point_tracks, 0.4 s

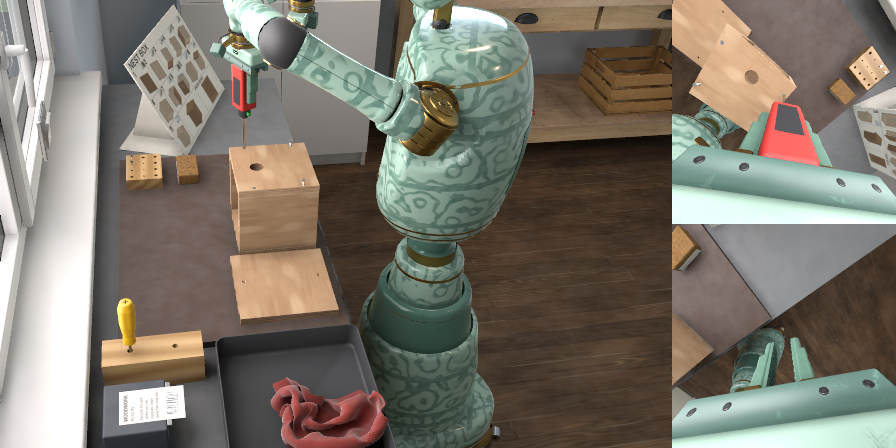R -101 -458 2167, -9 81 58, 17 -57 81, 20. L -206 -295 1833, -6 80 59, -65 -49 58, 42. Base. Camera 1215, 6 -80 -59
0: (299.8, 8.1, 2.097)
1: (295.5, 54.4, 2.151)
2: (298.7, 48.4, 2.183)
10: (243.5, 42.7, 1.762)
11: (235.7, 87.0, 1.852)
12: (251.7, 97.8, 1.815)
base: (0.000, 0.000, 0.000)

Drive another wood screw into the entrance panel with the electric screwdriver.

0: (299.2, 8.3, 2.097)
1: (295.0, 54.6, 2.151)
2: (298.2, 48.5, 2.184)
10: (243.0, 47.0, 1.768)
11: (237.0, 91.9, 1.855)
12: (250.0, 100.9, 1.824)
